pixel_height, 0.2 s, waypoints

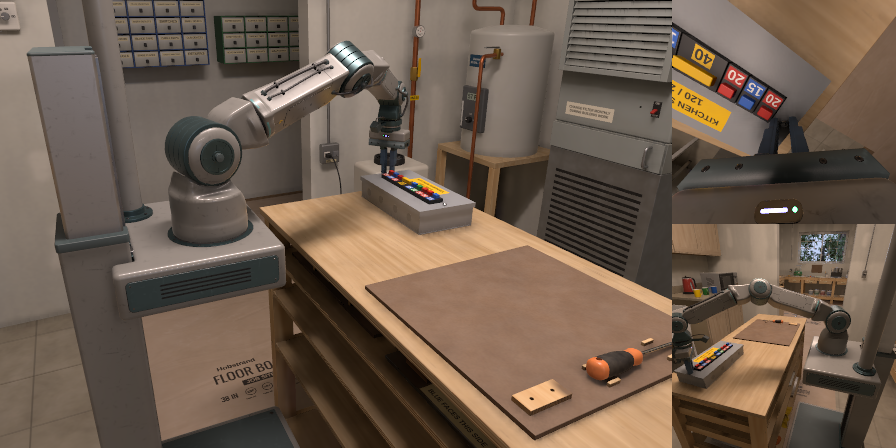R 156 440 1511, 0 100 1, -89 0 46, 15. Base. Camera 521, 0 38 93, 100 0 0

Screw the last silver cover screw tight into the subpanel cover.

R387170076500500500485 B500500500
